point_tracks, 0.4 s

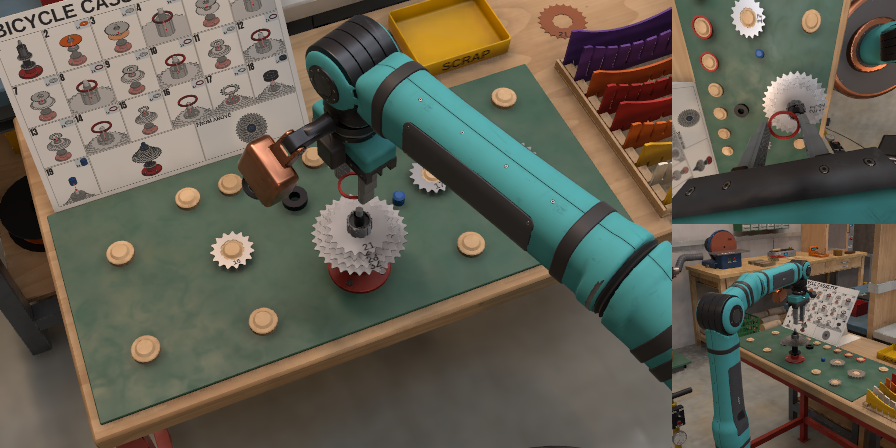R 24 -56 1176, 2 54 84, 60 67 -44, 41. Camera 1143, -2 -54 -84
0: (352.7, 122.2, 1.074)
1: (339.2, 165.2, 1.189)
2: (367.4, 195.5, 1.162)

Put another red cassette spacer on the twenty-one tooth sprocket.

0: (359.1, 156.2, 1.099)
1: (347.5, 198.1, 1.211)
2: (370.7, 223.4, 1.189)
